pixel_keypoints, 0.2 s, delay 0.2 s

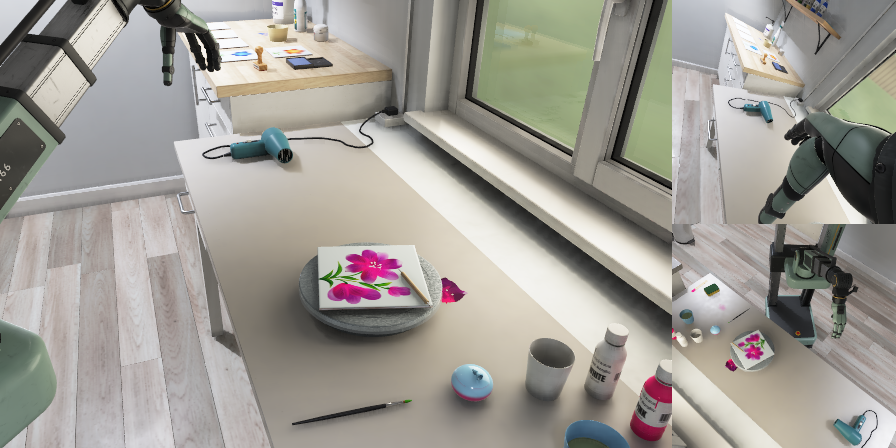R -289 -296 1103, 0 86 50, 42 -45 79, 96, tips 15 -12 123, 21 106 124, 4 106 125, -13 107 122. Camera 677, 0 -87 -50

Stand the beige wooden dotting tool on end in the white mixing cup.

R343175500334282504368263497i496500500m500456485r500458494
